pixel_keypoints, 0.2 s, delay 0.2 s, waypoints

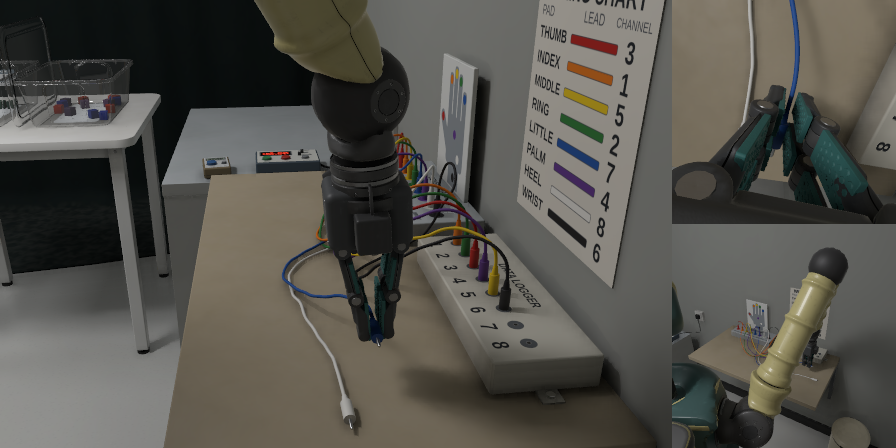R 38 92 672, 7 90 43, 99 -11 6, 10. Base. Camera 1219, 0 -92 -38

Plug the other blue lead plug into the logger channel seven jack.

R529464485548610505567605496
